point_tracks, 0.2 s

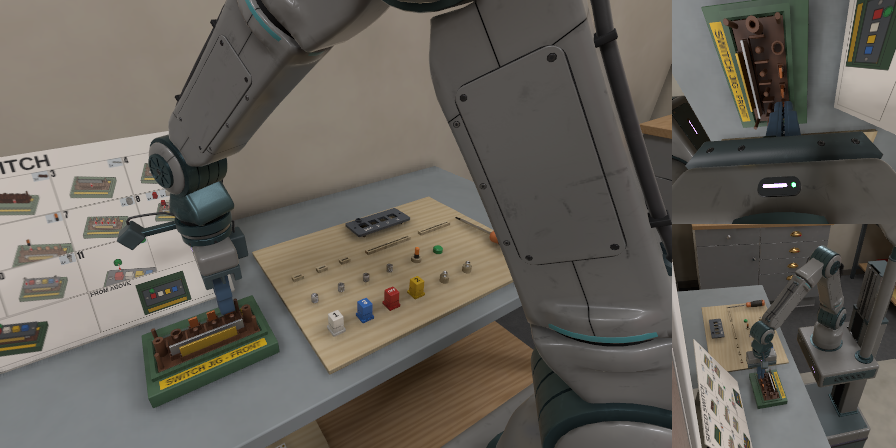R -166 119 539, 4 87 49, -48 -41 77, 2. Camera 1270, -4 -87 -49
0: (207.2, 233.7, 0.480)
1: (226.4, 306.1, 0.530)
2: (222.8, 297.7, 0.547)

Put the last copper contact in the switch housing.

0: (206.4, 234.1, 0.480)
1: (227.0, 309.5, 0.525)
2: (221.0, 295.3, 0.553)
